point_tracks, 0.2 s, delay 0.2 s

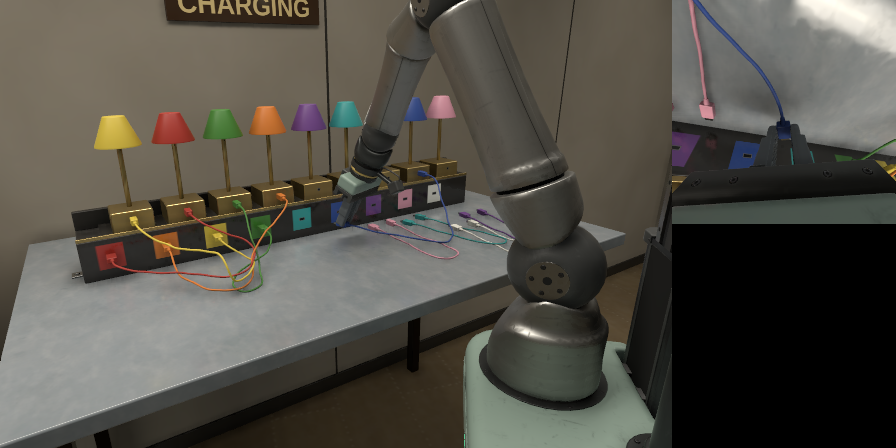R 21 -13 1034, -32 79 53, -60 27 -76, 17. Base. Camera 377, -3 -95 -32
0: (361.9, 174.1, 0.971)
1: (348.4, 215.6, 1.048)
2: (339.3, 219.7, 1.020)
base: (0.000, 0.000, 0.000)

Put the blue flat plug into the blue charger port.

0: (360.7, 170.8, 0.985)
1: (350.8, 211.6, 1.064)
2: (344.2, 213.3, 1.053)
